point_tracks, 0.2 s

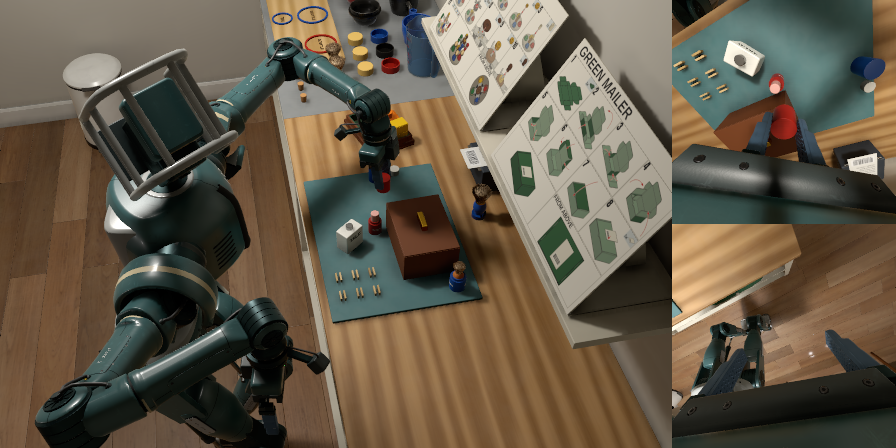R -102 291 1276, 4 69 73, -4 73 -68, 110. L 110 -107 1776, 14 71 69, 44 -67 60, 32. Base. Camera 2242, -4 -69 -73
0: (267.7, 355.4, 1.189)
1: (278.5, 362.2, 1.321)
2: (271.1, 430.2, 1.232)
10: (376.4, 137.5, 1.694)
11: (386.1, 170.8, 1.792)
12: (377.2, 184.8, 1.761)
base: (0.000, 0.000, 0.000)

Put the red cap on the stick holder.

0: (267.9, 355.5, 1.189)
1: (278.7, 362.2, 1.321)
2: (271.3, 430.2, 1.232)
10: (368.6, 151.5, 1.707)
11: (375.6, 188.0, 1.796)
12: (372.9, 193.6, 1.784)
